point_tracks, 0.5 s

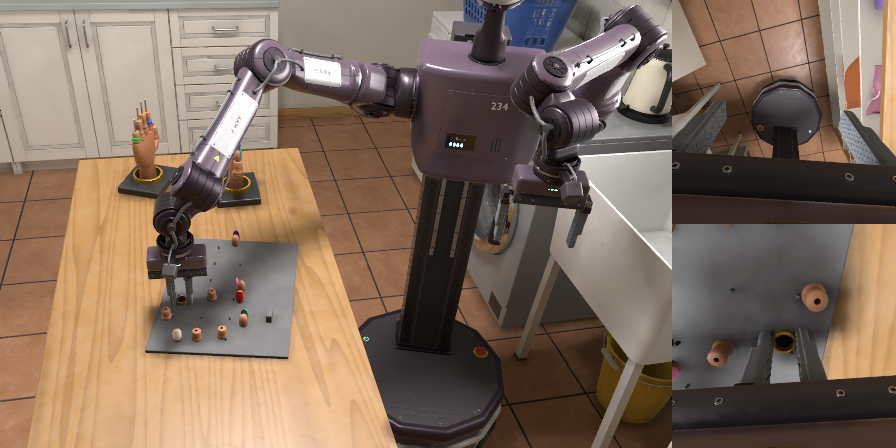R -314 150 1337, -6 80 59, -98 5 -17, 22. L 333 19 1100, -6 80 59, -99 -11 5, 110. Base. Camera 1829, 6 -81 -59
0: (175.4, 250.7, 1.266)
1: (190.9, 296.1, 1.340)
2: (169.9, 297.5, 1.333)
10: (552.0, 173.2, 1.029)
11: (494.9, 229.9, 1.103)
12: (573.4, 238.4, 1.096)
base: (0.000, 0.000, 0.000)

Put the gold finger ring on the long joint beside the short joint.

0: (169.3, 219.9, 1.262)
1: (179.8, 266.8, 1.336)
2: (169.7, 267.2, 1.333)
10: (552.2, 173.1, 1.029)
11: (495.0, 229.9, 1.103)
12: (573.4, 238.4, 1.096)
